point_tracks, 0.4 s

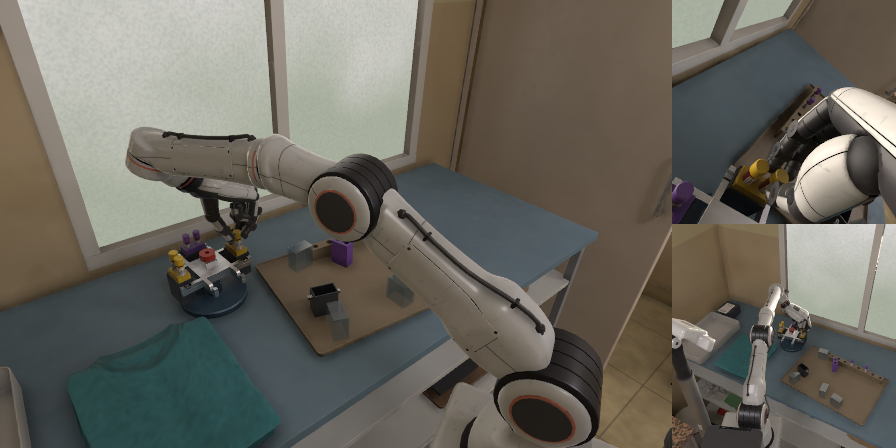R -236 18 1017, 5 82 57, 72 -43 55, 9, tips 21 50 177, 34 79 178, 9 82 177, -15 61 79, -31 60 72. Base. Camera 709, 1 -85 -52
0: (224.6, 186.4, 0.949)
1: (229.6, 233.5, 1.009)
2: (239.9, 228.1, 1.025)
3: (0.021, 0.050, 0.177)
4: (0.034, 0.079, 0.178)
5: (0.009, 0.082, 0.177)
6: (-0.015, 0.061, 0.079)
7: (-0.031, 0.060, 0.072)
base: (0.000, 0.000, 0.000)

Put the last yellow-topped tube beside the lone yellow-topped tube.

0: (224.6, 186.8, 0.950)
1: (228.8, 234.2, 1.009)
2: (240.6, 228.1, 1.027)
3: (0.021, 0.047, 0.177)
4: (0.034, 0.082, 0.178)
5: (0.009, 0.084, 0.178)
